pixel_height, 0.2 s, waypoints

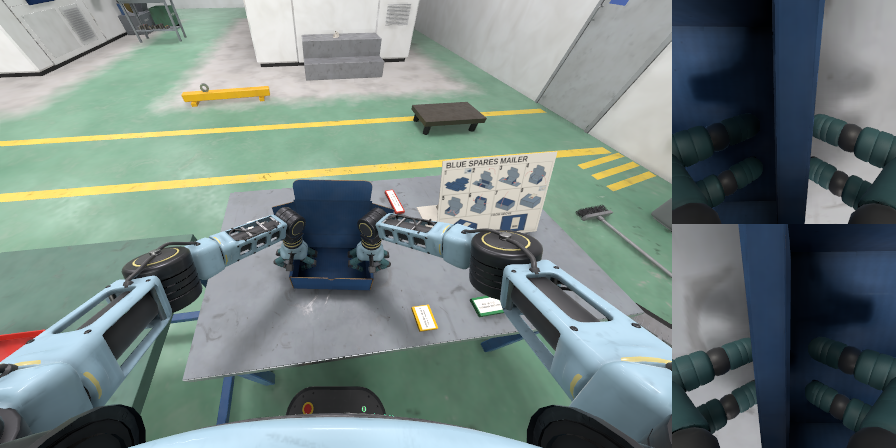R 109 690 380, 3 100 -6, -100 3 3, 30, tips 19 -23 109, 19 24 109, -19 23 109, -19 -23 109. L -135 693 387, -3 100 -6, -100 -3 3, 30, tips 19 23 109, 19 -23 109, -19 -24 109, -19 23 109. Base. Head 0 50. Camera 704, 0 77 64, 100 0 0

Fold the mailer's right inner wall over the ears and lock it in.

R368258063505500503501t500500500i500500500m500501500r500500500 L295257060504500497501t500500500i500500500m500500500r500501500 B500500500
